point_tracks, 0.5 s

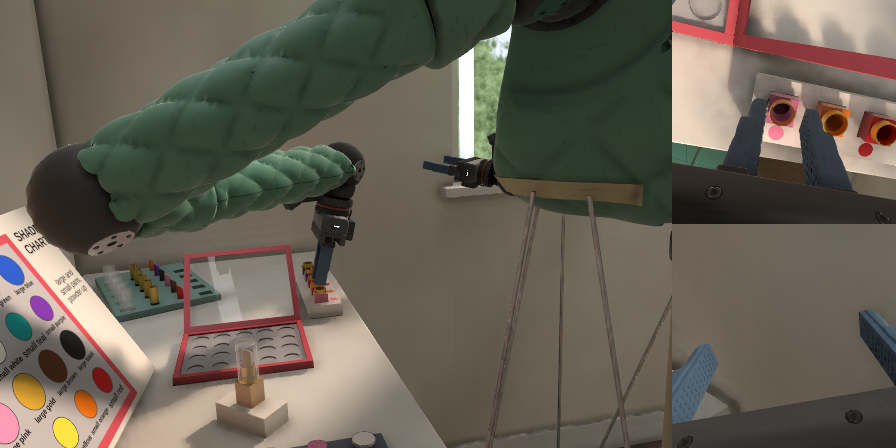R 270 -162 1443, -80 -25 54, 59 -21 78, 110. L -31 97 1024, -19 97 16, -18 -19 97, 27. Base. Camera 1155, -5 -98 -20
0: (480.6, 170.4, 1.377)
1: (426.1, 164.7, 1.392)
2: (448.1, 158.7, 1.493)
10: (330.7, 212.3, 1.006)
11: (316.7, 271.2, 1.047)
12: (320.4, 278.3, 1.002)
base: (0.000, 0.000, 0.000)

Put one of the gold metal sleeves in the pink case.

0: (480.6, 170.4, 1.378)
1: (426.1, 164.7, 1.392)
2: (448.1, 158.7, 1.493)
10: (290.6, 165.8, 0.986)
11: (282.9, 228.2, 1.030)
12: (285.2, 233.5, 0.985)
